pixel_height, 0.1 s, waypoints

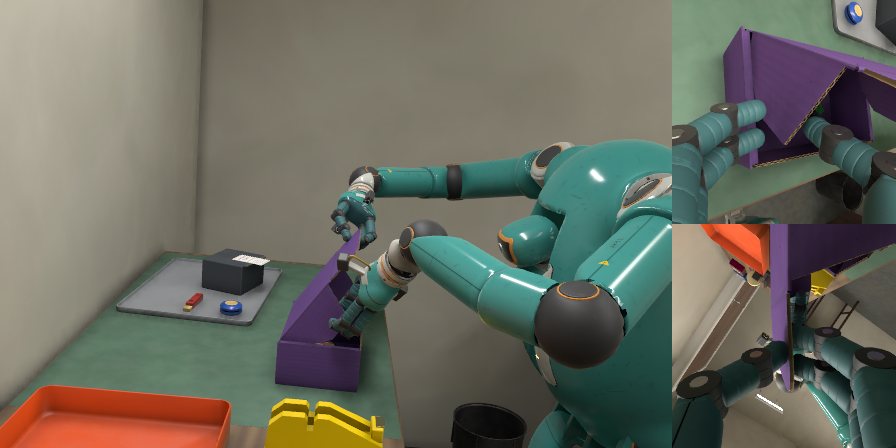R 53 318 1278, -14 33 -93, 80 60 9, 0, tips 0 -4 143, 12 10 145, -12 10 144. L 47 405 1086, -44 71 54, 18 -52 84, 27, tips 0 23 145, 12 -21 146, -12 -22 146. Base. Camera 548, 2 22 97, 100 -8 0

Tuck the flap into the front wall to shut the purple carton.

R348237230501499500501t500520487i500481491m500487494 L349310153500500500508t500504500i500495500m500496500 B500500500
